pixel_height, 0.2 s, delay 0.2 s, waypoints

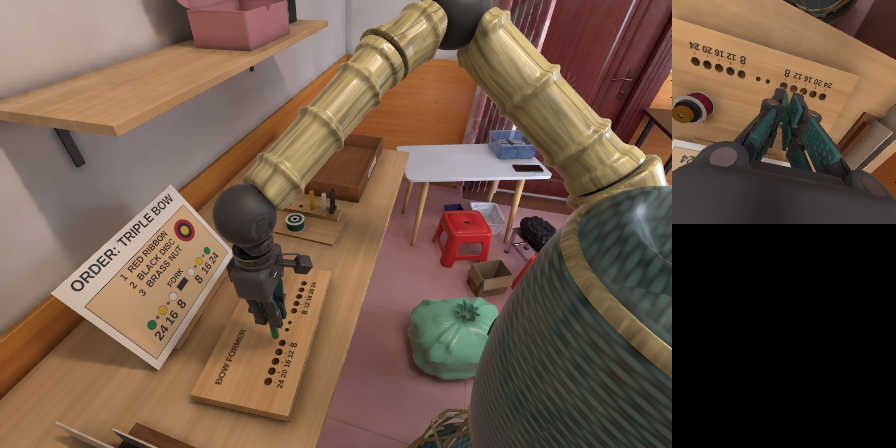R -129 514 372, 1 100 1, -22 1 -97, 8. Base. Camera 646, -1 63 78, 100 2 0

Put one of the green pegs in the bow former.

R260351122499502500492 B500500500
